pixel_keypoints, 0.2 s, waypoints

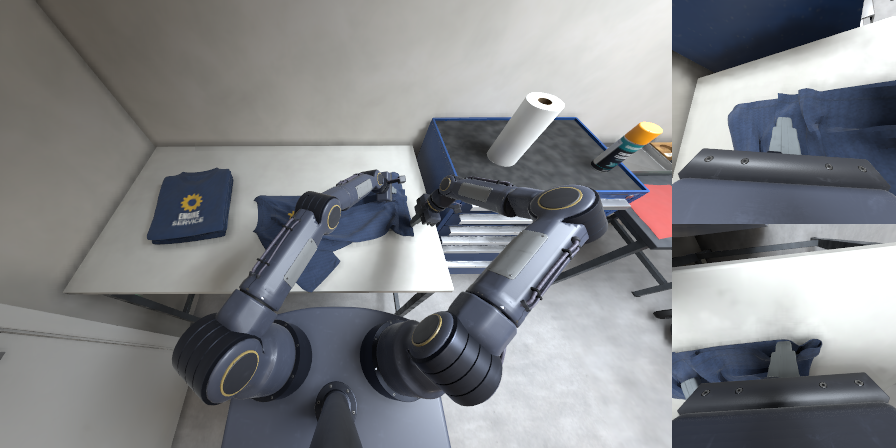R 302 -3 890, -34 51 79, 0 84 -54, 0. L 247 -141 965, 57 5 82, 0 100 -6, 0. Base. Head 0 57. Camera 1588, 0 -54 -84

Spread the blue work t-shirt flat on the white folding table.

R596470494 L546440490557451491557444491 B500500500
